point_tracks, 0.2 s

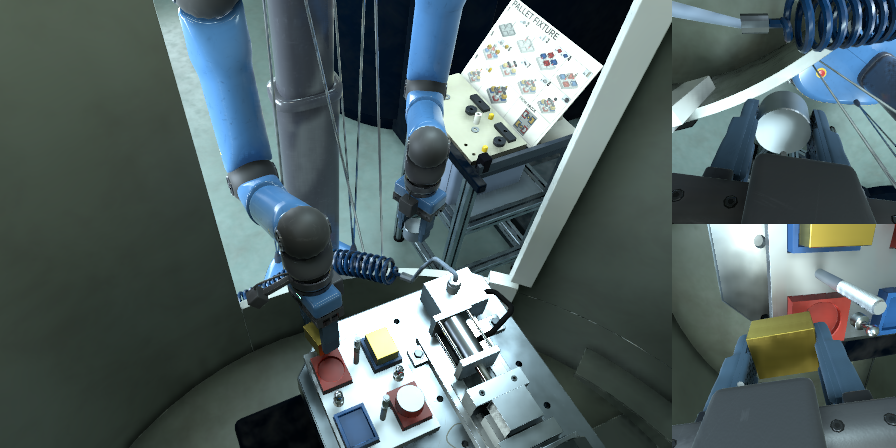R -25 183 882, 9 77 63, 53 50 -68, 50. L 165 9 1111, 0 66 75, -72 -52 46, 43. Base. Camera 1252, 0 -63 -78
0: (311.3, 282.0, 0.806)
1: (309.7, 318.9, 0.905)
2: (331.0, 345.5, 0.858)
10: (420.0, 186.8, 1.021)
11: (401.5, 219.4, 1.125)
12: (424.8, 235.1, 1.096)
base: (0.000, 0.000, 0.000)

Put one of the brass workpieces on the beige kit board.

0: (301.2, 262.8, 0.843)
1: (301.2, 301.8, 0.939)
2: (319.1, 321.1, 0.903)
10: (419.8, 186.4, 1.021)
11: (403.5, 220.6, 1.122)
12: (422.3, 233.2, 1.099)
